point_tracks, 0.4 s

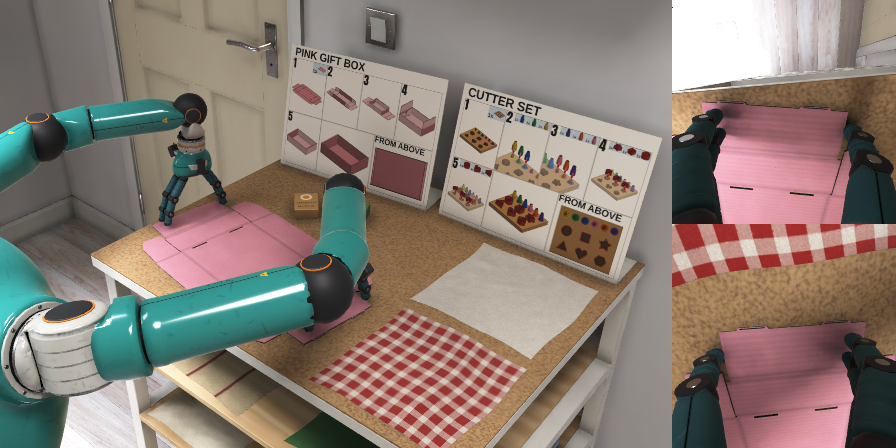R 0 154 1413, -6 88 48, -74 28 -61, 126, tips 0 -77 145, 12 74 146, -12 74 147. L -320 -36 1719, -5 87 50, 75 -29 60, 126, tips 0 76 145, 12 -74 147, -12 -74 146. Base. Camera 897, 0 -85 -53
0: (339.1, 250.3, 1.356)
1: (363.4, 292.7, 1.458)
2: (304.7, 319.8, 1.369)
3: (0.000, -0.077, 0.145)
4: (0.012, 0.074, 0.146)
5: (-0.012, 0.074, 0.147)
10: (191.2, 158.6, 1.659)
11: (220.4, 198.0, 1.762)
12: (164.8, 216.3, 1.675)
13: (0.000, 0.076, 0.145)
14: (0.012, -0.074, 0.147)
15: (-0.012, -0.074, 0.146)
base: (0.000, 0.000, 0.000)

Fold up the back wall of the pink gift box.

0: (333.0, 253.6, 1.348)
1: (357.0, 296.2, 1.450)
2: (298.4, 323.8, 1.359)
3: (0.000, -0.073, 0.147)
4: (0.012, 0.074, 0.147)
5: (-0.012, 0.074, 0.146)
10: (183.0, 161.8, 1.647)
11: (212.3, 201.7, 1.750)
12: (156.3, 220.0, 1.661)
13: (0.000, 0.073, 0.147)
15: (-0.012, -0.074, 0.147)
